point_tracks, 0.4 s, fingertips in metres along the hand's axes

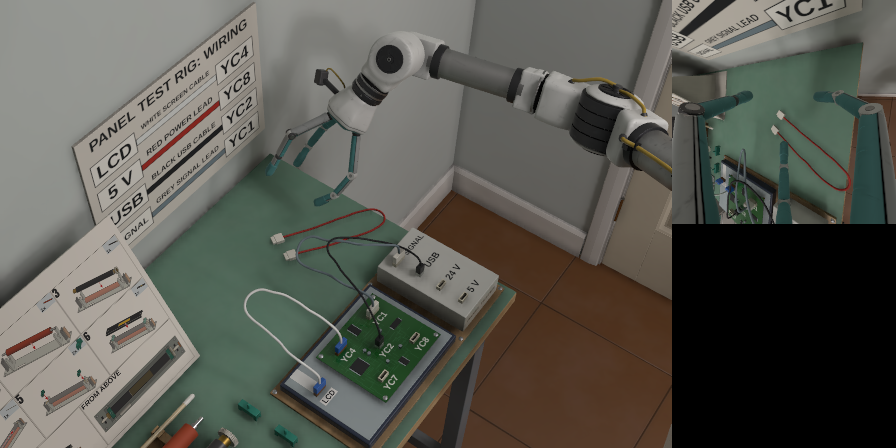R -71 -84 1788, -59 67 45, 71 18 68, 104, tips 0 -60 200, 49 28 200, -50 29 200. Base. Camera 1437, 0 -63 -78
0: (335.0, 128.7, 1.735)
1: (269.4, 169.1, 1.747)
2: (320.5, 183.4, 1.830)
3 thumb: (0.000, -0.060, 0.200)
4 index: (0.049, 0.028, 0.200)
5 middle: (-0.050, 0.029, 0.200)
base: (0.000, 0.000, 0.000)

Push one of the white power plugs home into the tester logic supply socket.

0: (335.0, 133.7, 1.736)
1: (276.1, 175.5, 1.757)
2: (312.5, 186.4, 1.818)
3 thumb: (0.000, -0.041, 0.200)
4 index: (0.033, 0.019, 0.199)
5 middle: (-0.034, 0.019, 0.200)
